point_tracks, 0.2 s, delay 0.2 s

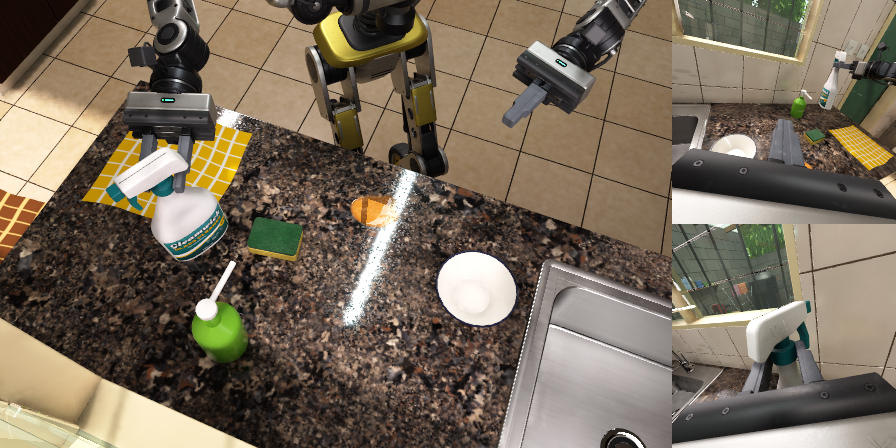R -224 -55 700, -2 94 -34, -100 -3 -1, 32. L 269 -163 827, -71 68 -17, -69 -64 34, 0. Camera 947, 1 -47 -88
0: (173.0, 100.6, 0.741)
1: (181.7, 181.3, 0.701)
2: (141.1, 180.2, 0.700)
10: (561.5, 66.4, 0.848)
11: (506.0, 112.3, 0.831)
12: (516.4, 119.8, 0.824)

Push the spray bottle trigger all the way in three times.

0: (169.8, 124.7, 0.755)
1: (138.2, 201.2, 0.711)
2: (124.2, 196.8, 0.713)
10: (562.1, 66.0, 0.848)
11: (506.3, 111.7, 0.831)
12: (516.8, 119.2, 0.824)
